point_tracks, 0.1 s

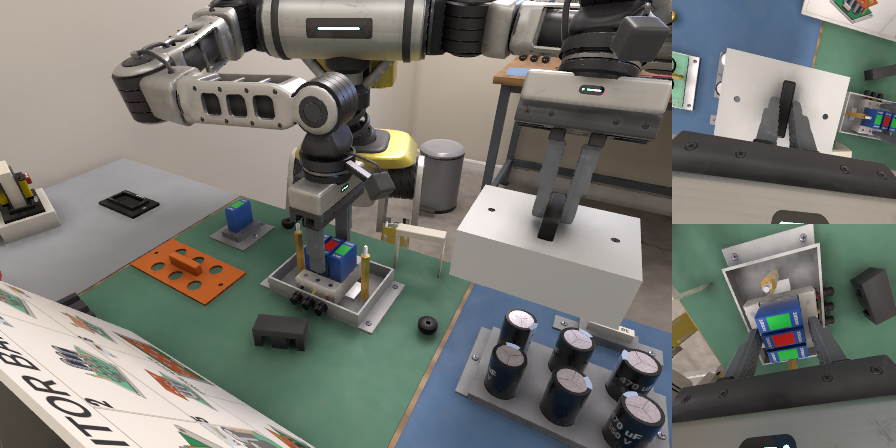R -8 38 571, 2 84 54, -52 47 -71, 57. L 212 -16 388, -20 96 19, -85 -27 45, 13. Base. Camera 408, -2 -84 -54
0: (327.1, 173.1, 0.506)
1: (343.4, 236.2, 0.598)
2: (314.7, 264.2, 0.543)
10: (593.5, 79.8, 0.366)
11: (535.3, 202.9, 0.396)
12: (572.8, 211.3, 0.381)
base: (0.000, 0.000, 0.000)

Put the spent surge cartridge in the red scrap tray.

0: (327.1, 173.1, 0.506)
1: (336.5, 242.9, 0.584)
2: (322.7, 256.3, 0.558)
10: (593.5, 79.3, 0.366)
11: (542.5, 204.0, 0.392)
12: (565.3, 209.1, 0.383)
